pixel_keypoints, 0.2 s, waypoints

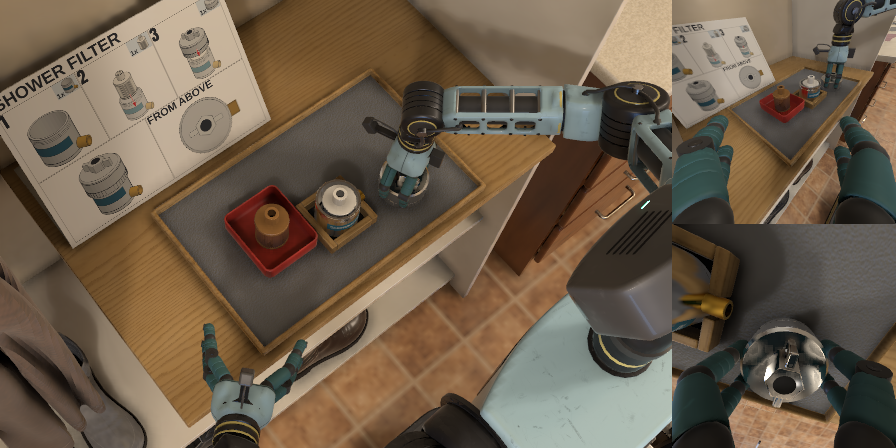R 120 -80 1549, -6 42 90, 46 -79 40, 70, tips 19 -43 131, 19 44 131, -19 43 131, -19 -43 131. L -118 177 1264, 8 -67 74, 98 18 6, 112, tips 19 66 131, 19 -66 131, -19 -66 131, -19 66 131. Base. Camera 1400, 6 -42 -90

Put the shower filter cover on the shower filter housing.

R578373494558451496577402492t499533493i500446481m500449483r500551483 L404786500462695500371671500 B500500500
